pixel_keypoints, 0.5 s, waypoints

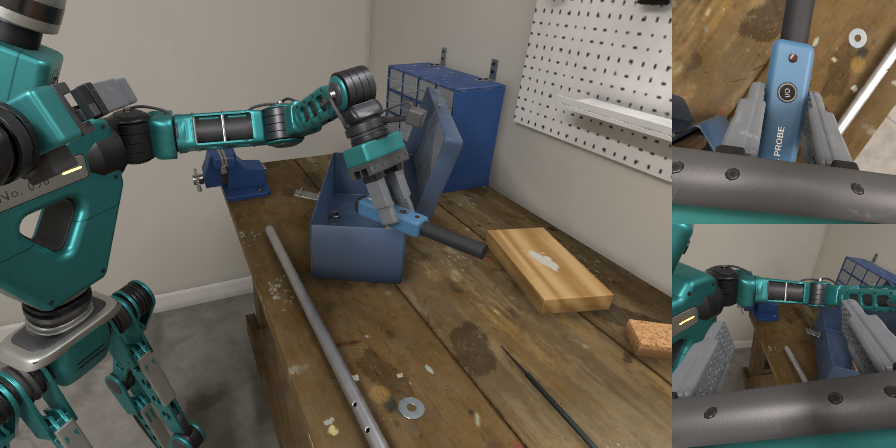R -280 -126 494, 5 -42 91, 92 -34 -20, 94. L 100 -20 726, 35 93 13, -68 35 -64, 34. Camera 549, 0 -88 -48

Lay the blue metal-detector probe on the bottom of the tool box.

R172369500 L529341724524431721547428684
